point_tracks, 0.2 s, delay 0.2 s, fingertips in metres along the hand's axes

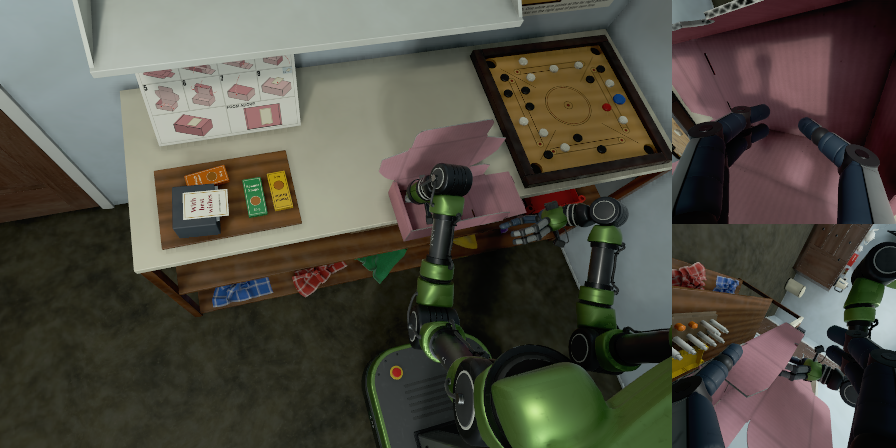R 485 20 1201, -94 30 16, -7 28 -96, 89, tips 0 -54 145, 12 52 146, -12 53 147. L 262 -70 1228, 30 11 95, -95 10 29, 30, tips 0 24 145, 12 -23 146, -12 -23 147. Base. Camera 1900, 9 -37 -93
0: (554.3, 216.8, 1.183)
1: (504.2, 224.6, 1.254)
2: (516.8, 236.2, 1.149)
3 thumb: (0.000, -0.054, 0.145)
4 index: (0.012, 0.052, 0.146)
5 middle: (-0.012, 0.053, 0.147)
10: (423.1, 190.7, 1.114)
11: (418.6, 199.2, 1.235)
12: (436.4, 197.2, 1.221)
13 thumb: (0.000, 0.024, 0.145)
14 index: (0.012, -0.023, 0.146)
15 middle: (-0.012, -0.023, 0.147)
base: (0.000, 0.000, 0.000)

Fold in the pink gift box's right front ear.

0: (554.0, 216.8, 1.183)
1: (503.9, 224.5, 1.254)
2: (516.4, 236.1, 1.150)
4 index: (0.012, 0.051, 0.146)
5 middle: (-0.012, 0.052, 0.147)
10: (417.1, 194.8, 1.145)
11: (415.5, 203.3, 1.265)
12: (432.8, 201.1, 1.249)
